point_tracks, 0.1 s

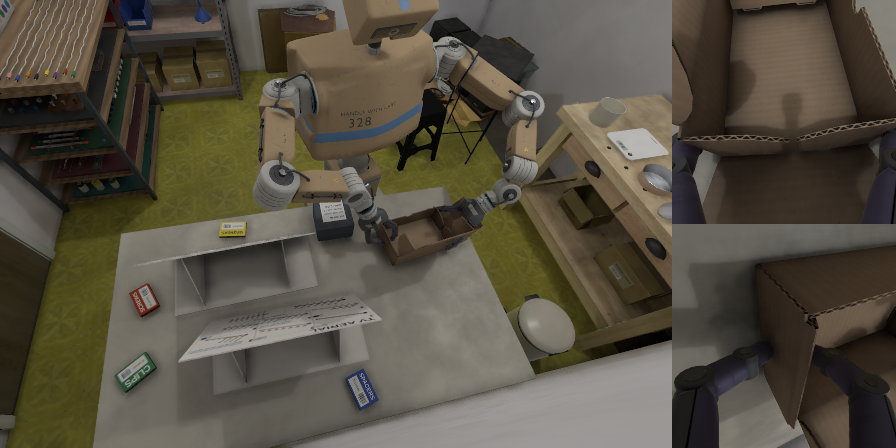R 165 54 1073, 47 59 66, 86 -46 -20, 18, tips 0 -16 145, 0 18 145. L 356 20 1117, -74 53 42, -29 -81 51, 126, tips 0 84 142, 0 -69 147. Base. Camera 973, 6 -52 -85
0: (371.0, 217.3, 0.994)
1: (380.3, 242.0, 1.077)
2: (390.6, 236.7, 1.069)
3: (0.000, -0.016, 0.145)
4: (0.000, 0.018, 0.145)
10: (471.9, 209.9, 1.067)
11: (430.2, 211.9, 1.154)
12: (449.6, 247.2, 1.080)
13: (0.000, 0.084, 0.142)
14: (0.000, -0.069, 0.147)
base: (0.000, 0.000, 0.000)

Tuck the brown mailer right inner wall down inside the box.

0: (374.4, 215.6, 0.994)
1: (382.2, 241.1, 1.075)
2: (388.1, 238.4, 1.073)
3: (0.000, -0.006, 0.142)
4: (0.000, 0.002, 0.140)
10: (471.7, 210.0, 1.067)
11: (430.4, 212.8, 1.153)
12: (449.2, 246.6, 1.081)
13: (0.000, 0.075, 0.146)
14: (0.000, -0.058, 0.151)
